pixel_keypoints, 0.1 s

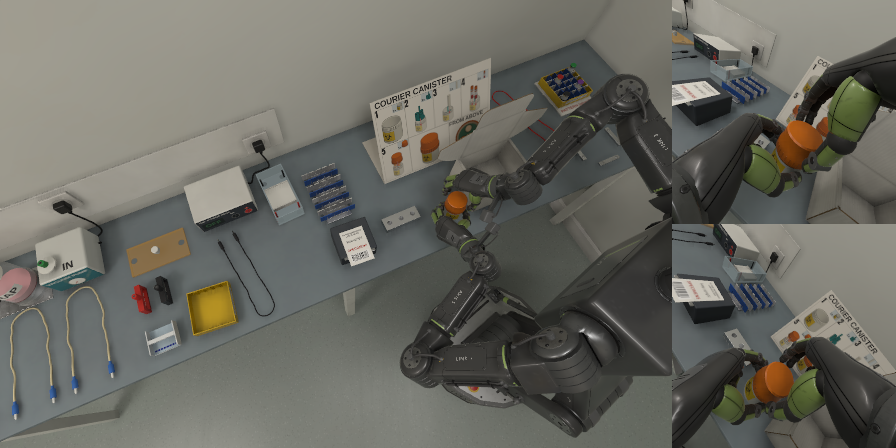R 352 -73 1073, 3 34 94, -74 -63 25, 63, tips 16 7 124, 24 86 125, 7 85 125, -10 41 61, -22 40 56. L 350 -41 1117, 33 -55 77, 94 29 -19, 48, tips 18 -15 124, 23 -78 126, 6 -77 125, -10 -43 56, -22 -42 51. Base. Camera 1183, -4 -38 -93

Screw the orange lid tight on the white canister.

R634430503634465507608456496t500501500i500499500m500500500r500499505l500500502 L612512500625482501606474499t503460487i498522496m500519493r500500500l500500500 B500500500
